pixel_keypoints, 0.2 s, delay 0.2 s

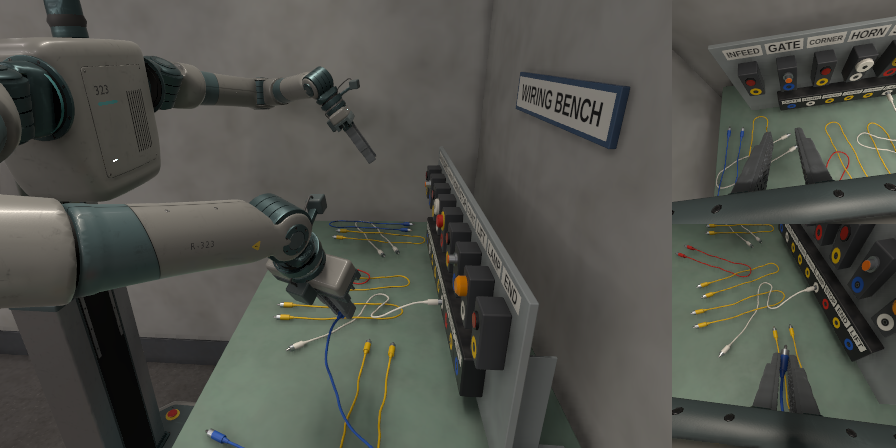R 13 145 705, 34 55 77, 84 19 -50, 12. L 103 -200 1215, 60 76 24, -11 38 -92, 34. Base. Camera 607, -3 -92 -38

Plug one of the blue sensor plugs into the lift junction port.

R501592558530638527537646529 L510349500
